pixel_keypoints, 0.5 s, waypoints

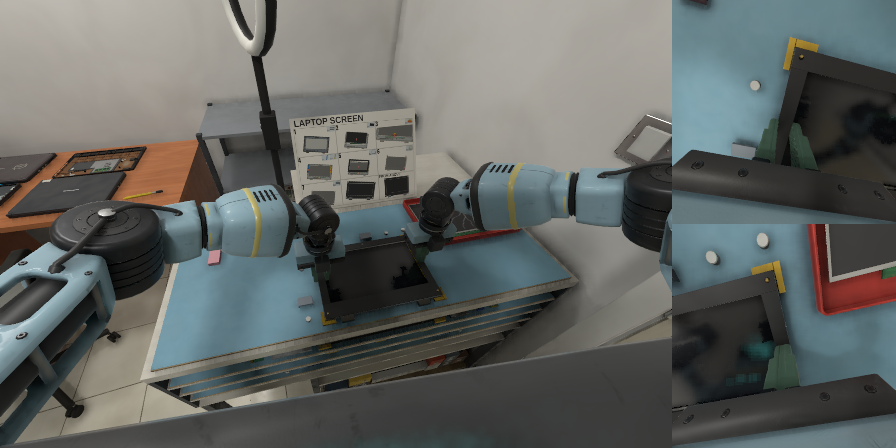R 231 90 694, 0 71 71, 98 -16 15, 0. L -39 134 654, -1 71 70, 98 -15 16, 18. Base. Head -8 45. Camera 588, 0 -71 -71

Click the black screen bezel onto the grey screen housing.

R593506509 L482534509488576506481579511 B500500500 E499500
